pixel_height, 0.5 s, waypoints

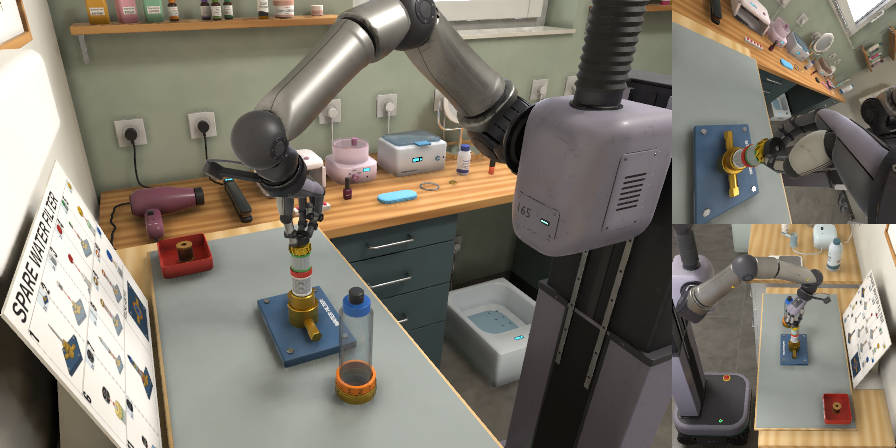R -58 344 653, 0 100 0, 48 0 88, 21, tips 13 21 104, 20 54 105, 5 55 105, -8 36 47. Base. Camera 533, 0 45 89, 100 1 0

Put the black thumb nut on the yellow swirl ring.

R299233188500481500504t500497500i500503500m500503500r500500500 B500500500
